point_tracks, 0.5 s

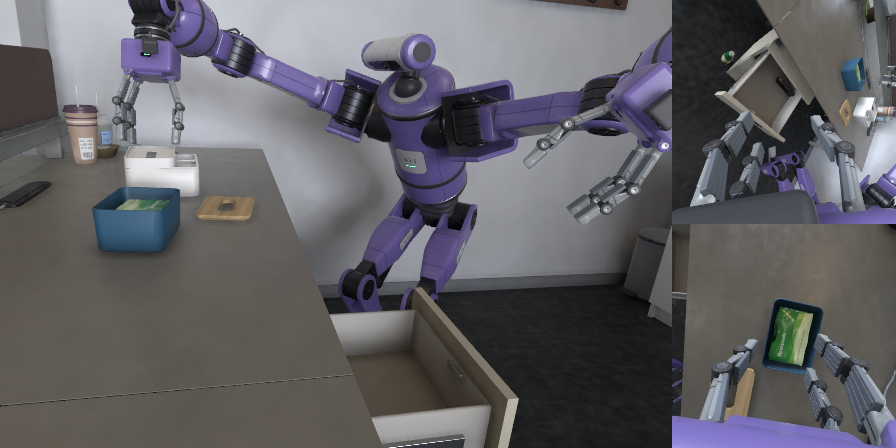R -350 -171 871, -3 100 6, -99 -2 -11, 76. L 296 -55 605, -67 64 38, -68 -73 2, 80. Camera 553, 6 -95 -31
0: (151.2, 68.3, 0.864)
1: (176.8, 133.9, 0.876)
2: (124.1, 131.5, 0.865)
10: (643.6, 115.0, 0.559)
11: (533.0, 153.6, 0.606)
12: (585.8, 209.0, 0.603)

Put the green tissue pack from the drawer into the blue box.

done
